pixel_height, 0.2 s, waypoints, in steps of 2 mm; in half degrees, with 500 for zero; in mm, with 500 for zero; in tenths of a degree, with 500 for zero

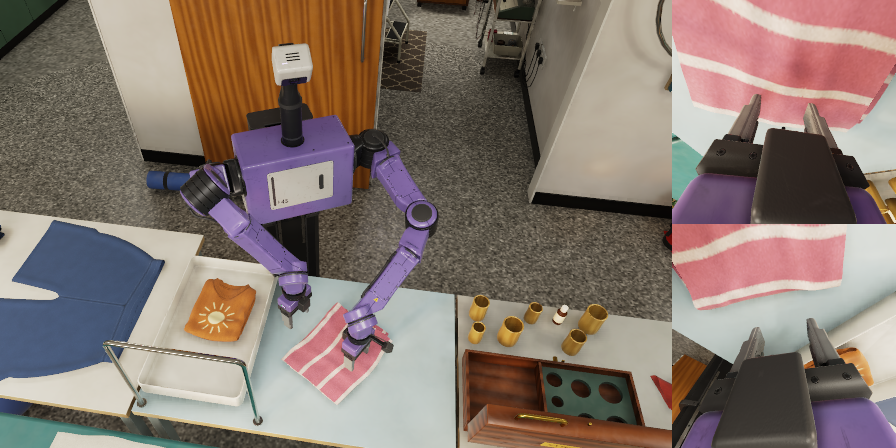R -103 1318 842, 0 100 0, -62 0 -78, 62. L 77 1378 739, -1 100 0, 62 0 79, 63. Base. Camera 2215, 1 73 68, 100 -1 0

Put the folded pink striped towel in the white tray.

R297315447 L356356419 B500500500
